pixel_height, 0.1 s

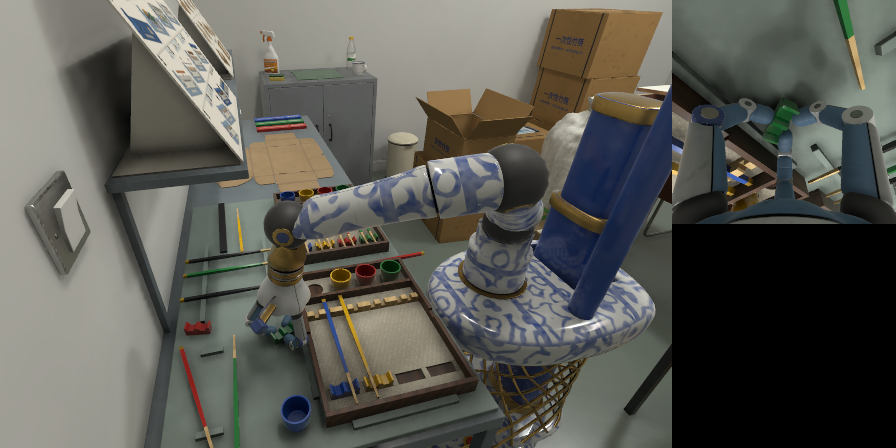R -104 555 476, -12 99 1, -65 -8 76, 21, tips 0 -21 132, 15 10 130, -15 10 130. Base. Camera 569, 0 54 84, 100 0 0

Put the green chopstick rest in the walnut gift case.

R281333014500500500484t500506498i497497499m502496499
